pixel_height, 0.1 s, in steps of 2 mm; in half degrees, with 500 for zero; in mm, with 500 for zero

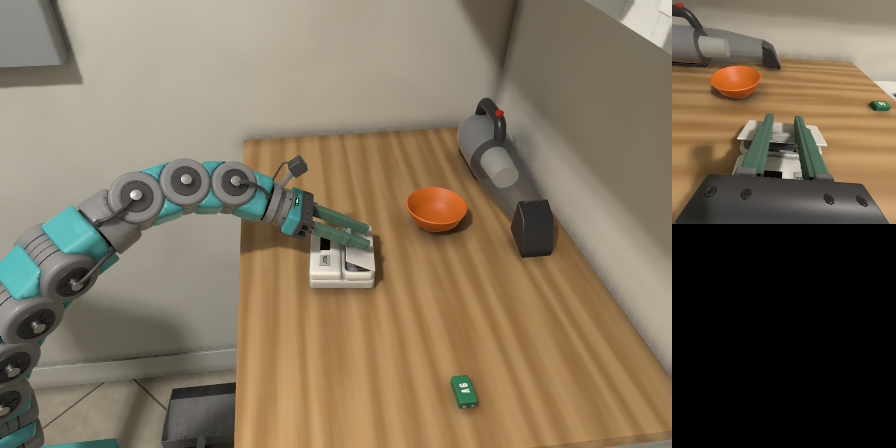R 44 585 674, 90 43 0, 0 0 -100, 30. Camera 1570, 0 64 77, 100 0 0

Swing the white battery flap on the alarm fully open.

R366230498500500497498
